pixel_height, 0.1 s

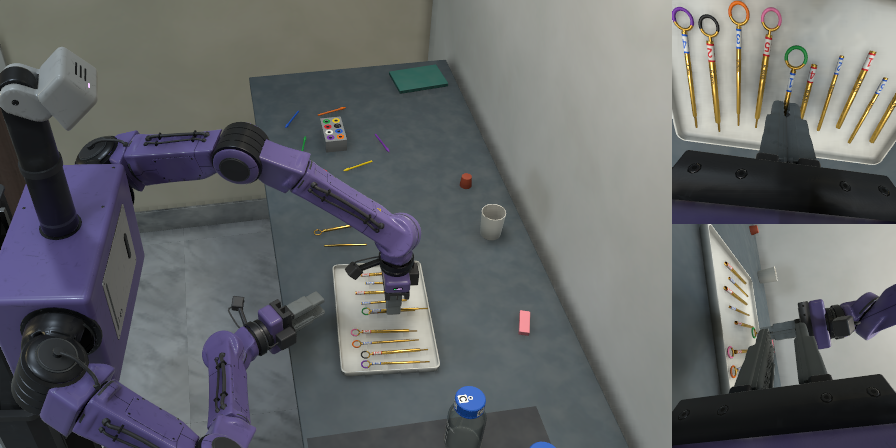R -45 1264 1101, 81 0 59, 0 -100 0, 25. L 115 1312 1138, 0 100 0, -5 0 100, 4. Camera 1364, 0 69 73, 100 0 0

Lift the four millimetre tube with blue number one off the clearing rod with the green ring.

R315304100 L383291090500483500496
